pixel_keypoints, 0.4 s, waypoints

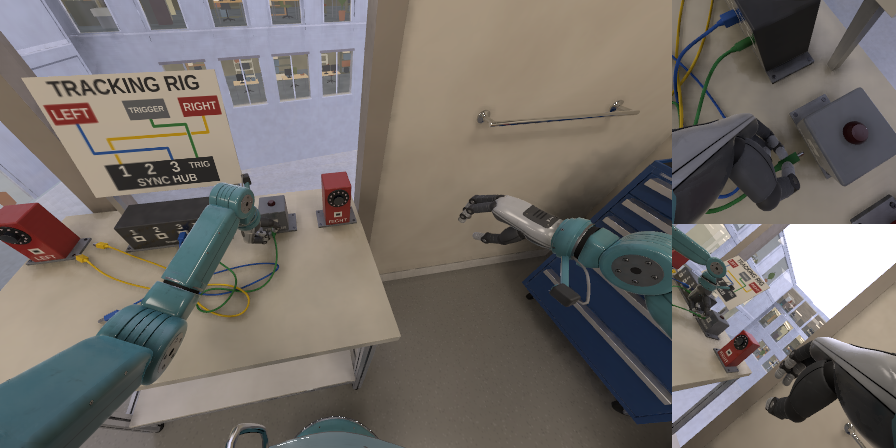R 283 4 489, -24 20 95, -50 -86 5, 29, tips 15 25 124, 24 69 125, 6 69 125. L -179 30 703, 60 16 78, 70 -58 -42, 1, tips 19 -34 107, 19 -55 109, 6 -45 63. Base. Head 0 46. Camera 571, 0 -70 -72

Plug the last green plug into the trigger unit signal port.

R695480500640515500630488500t500500500i500500500m500500500 L402501509440507511438510506t500482487i505522482m500500501
